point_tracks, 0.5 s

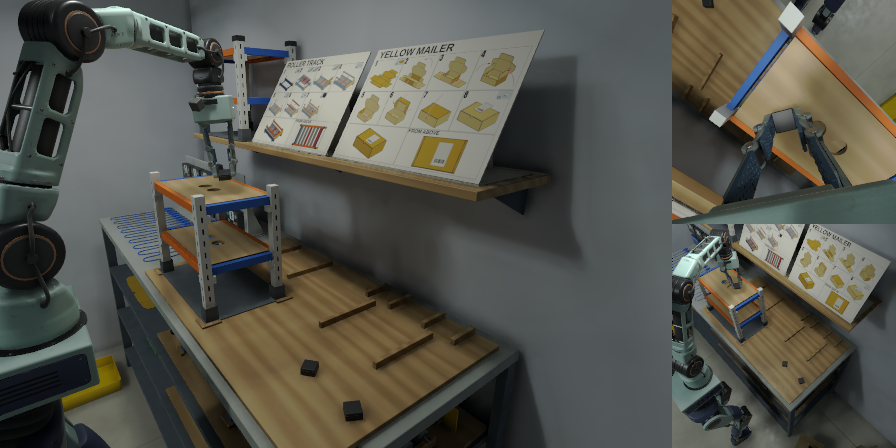R -296 -146 1042, 8 95 31, -99 10 -5, 31. Base. Camera 568, 1 -95 -30
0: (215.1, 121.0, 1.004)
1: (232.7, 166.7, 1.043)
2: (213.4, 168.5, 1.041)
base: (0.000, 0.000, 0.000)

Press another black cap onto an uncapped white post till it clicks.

0: (194.2, 121.0, 1.072)
1: (208.3, 163.8, 1.121)
2: (194.9, 166.1, 1.095)
